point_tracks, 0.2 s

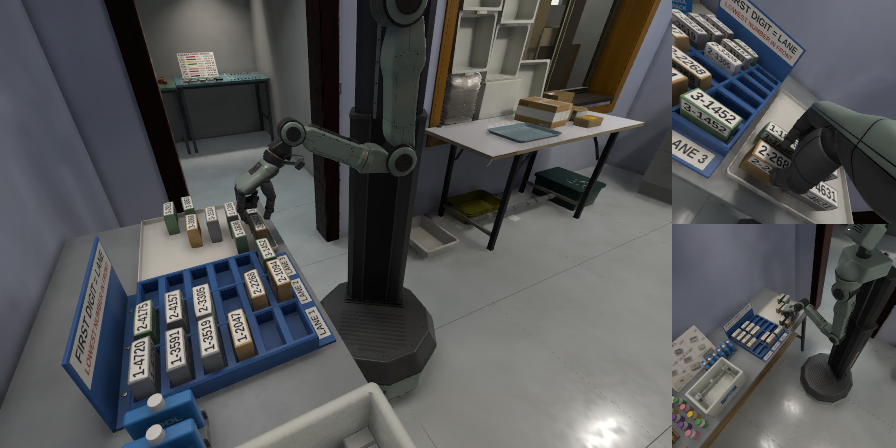R -231 -22 944, -2 85 52, -90 21 -37, 21, tips 19 28 148, 20 85 150, 8 52 89, -13 48 79. Base. Camera 587, -1 -84 -54
0: (251.2, 177.5, 0.881)
1: (262.8, 214.1, 0.951)
2: (248.8, 216.9, 0.936)
3: (0.019, 0.028, 0.148)
4: (0.020, 0.085, 0.150)
5: (0.008, 0.052, 0.089)
6: (-0.013, 0.048, 0.079)
base: (0.000, 0.000, 0.000)

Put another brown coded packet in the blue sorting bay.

0: (251.8, 181.4, 0.886)
1: (263.3, 217.3, 0.958)
2: (249.4, 220.2, 0.942)
3: (0.020, 0.028, 0.148)
4: (0.019, 0.084, 0.150)
